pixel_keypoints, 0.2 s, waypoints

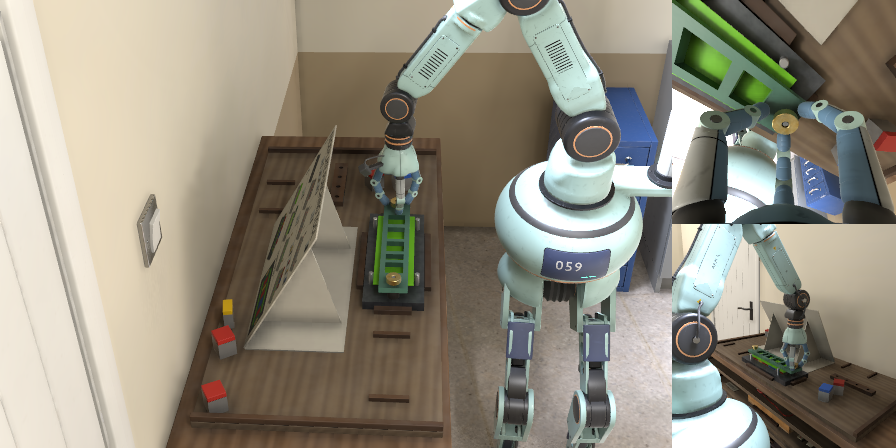R 138 -49 1992, 2 83 56, -6 -56 83, 38, tips 0 -27 146, 24 13 147, -24 13 147. Base. Camera 1165, -3 -83 -56

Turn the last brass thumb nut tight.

R561398500568476501551457500t500499500i500500500m500501499 B500500500
